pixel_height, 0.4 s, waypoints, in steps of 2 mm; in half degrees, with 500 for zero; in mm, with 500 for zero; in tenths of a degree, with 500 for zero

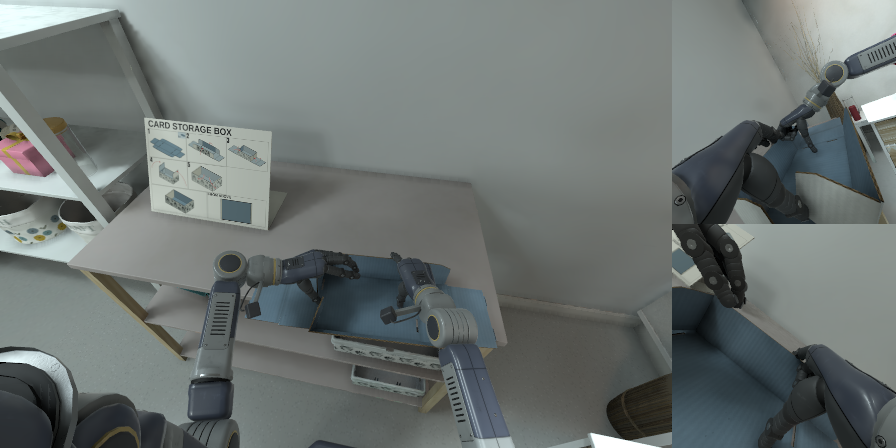R 158 624 409, -12 89 43, -7 -44 90, 79, tips 15 -16 121, 16 112 121, 6 44 74, -10 40 66, -22 39 59. L 1 574 355, 64 77 0, -74 62 -26, 96, tips 15 11 123, 21 -104 125, 4 -106 125, -13 -107 122, -28 -104 102. Base. Camera 1464, 0 72 70, 100 0 0

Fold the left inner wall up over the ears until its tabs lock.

R395282412496499500484t500500500i501479507m500502503r500500500l501501499 L294287441514456493500t501501500i500498500m500500501l501500500 B500500500
